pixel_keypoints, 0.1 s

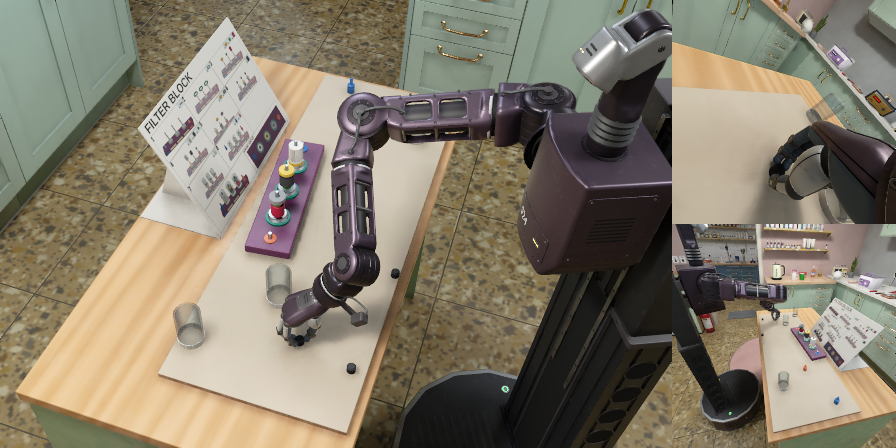R -65 209 1352, -4 67 74, -98 10 -15, 11, tips 12 28 104, 20 51 105, 6 52 105, -8 34 55, -18 33 50. Base. Camera 1168, 4 -68 -74

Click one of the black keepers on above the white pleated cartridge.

R464610500469668499458669501t501513496i499494497m499493497r500500498l501500498 B500500500
